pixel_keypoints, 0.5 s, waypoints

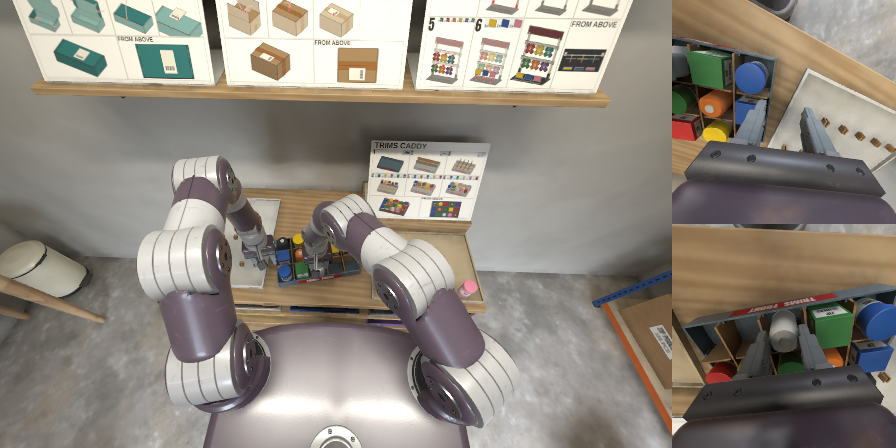R -62 148 946, 0 53 85, -98 15 -10, 41. L -243 128 908, 0 58 82, -98 16 -11, 49. Base. Camera 1757, 0 -57 -82

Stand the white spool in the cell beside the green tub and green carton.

R480538501492557503472563501 L421527500 B500500500
